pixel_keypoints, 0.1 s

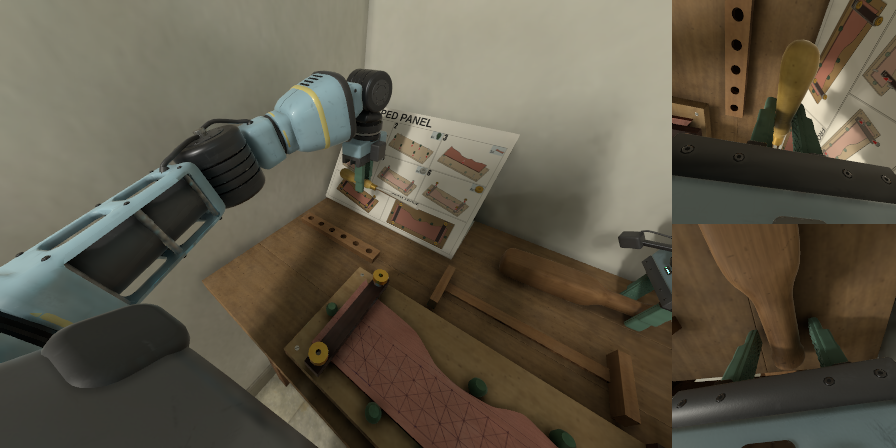R 573 166 434, 0 75 66, 55 -55 63, 56. L 69 -100 570, 3 77 64, 63 -51 58, 19. Base. Head 29 41. Camera 1231, 0 -75 -66

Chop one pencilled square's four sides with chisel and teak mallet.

R852573510795653509785606508 L528368500528437490523443510 E500500
